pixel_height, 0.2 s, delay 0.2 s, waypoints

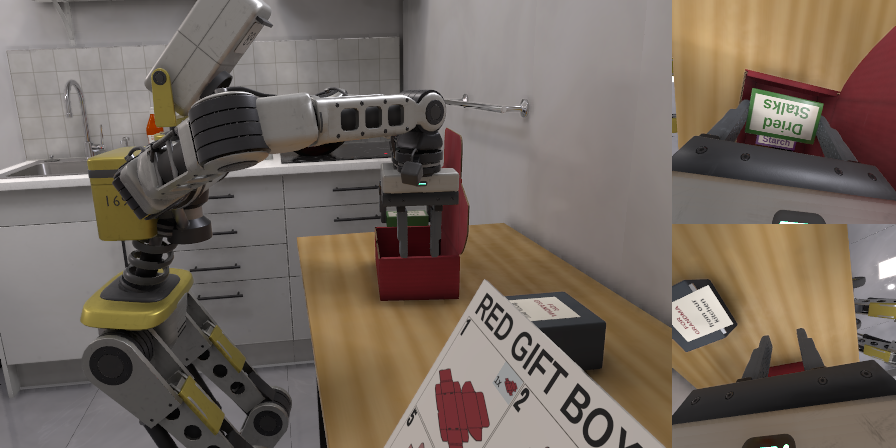R 118 265 819, 0 100 0, -100 0 3, 36. L 141 303 1168, 0 94 34, 100 1 -3, 89. Base. Camera 428, -1 26 97, 100 4 0

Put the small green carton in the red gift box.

R419248162500500500500 L406224105500500500498 B500500500
